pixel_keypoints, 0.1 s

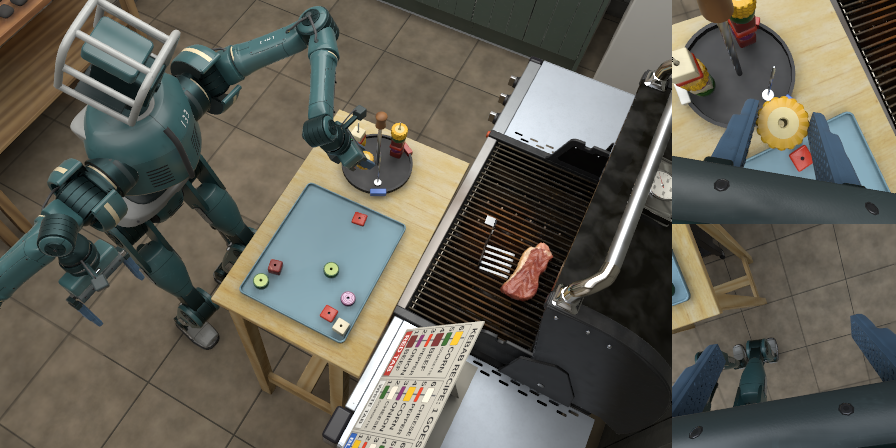R -443 148 1257, 24 61 75, -55 72 -41, 110. L 71 -167 1542, 51 18 84, 44 78 -44, 44. Base. Camera 1453, 0 -49 -87

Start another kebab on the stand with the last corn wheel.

R250557500 L506369501535401503525377500 B500500500
